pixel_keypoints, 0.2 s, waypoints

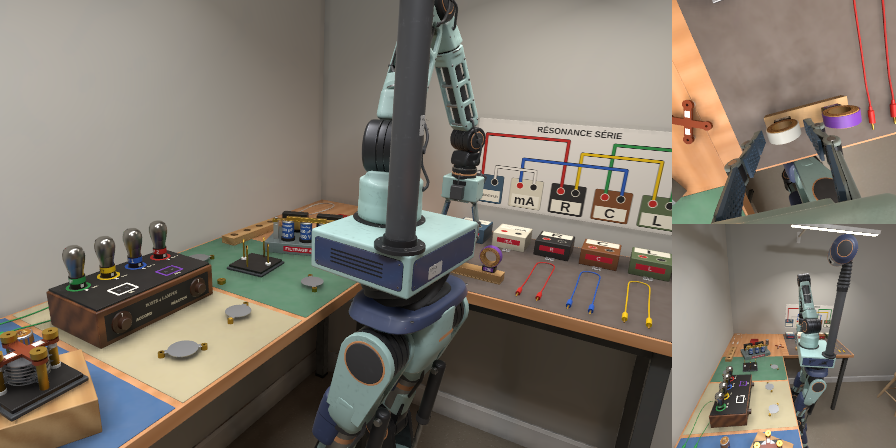R 333 47 1365, -2 95 30, 83 18 -52, 69. Base. Camera 536, 3 -95 -30

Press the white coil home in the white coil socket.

R623470504603527504634538504
